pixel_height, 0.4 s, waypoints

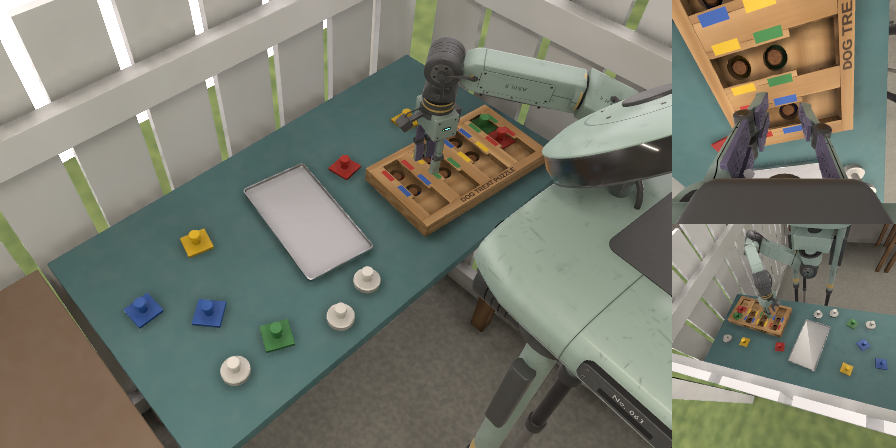R 198 896 903, 1 100 1, 37 1 -93, 36. Base. Camera 996, 0 78 63, 100 0 0

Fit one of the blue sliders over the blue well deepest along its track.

R370192093500516501500 B500500500
